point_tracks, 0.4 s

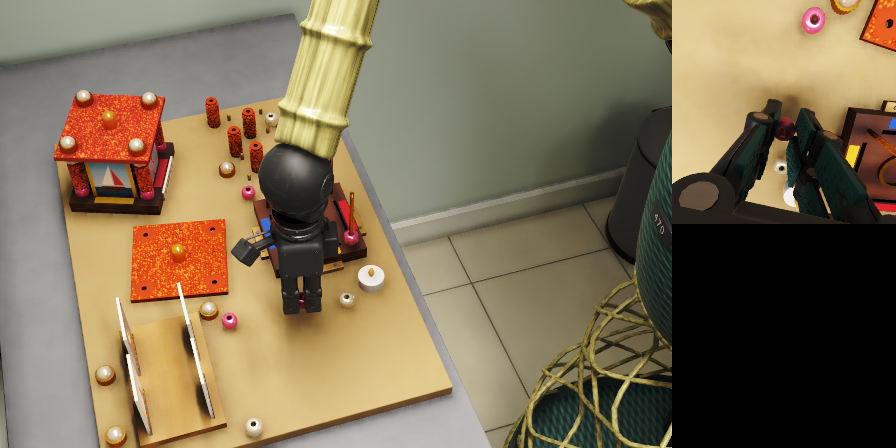R -47 95 1234, 0 65 76, -11 -76 64, 18. Camera 1077, 0 -65 -76
0: (297.7, 236.7, 1.143)
1: (301.3, 304.3, 1.222)
2: (299.0, 281.9, 1.246)

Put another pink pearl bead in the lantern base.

0: (284.4, 156.4, 1.098)
1: (289.0, 229.7, 1.180)
2: (287.3, 212.3, 1.199)
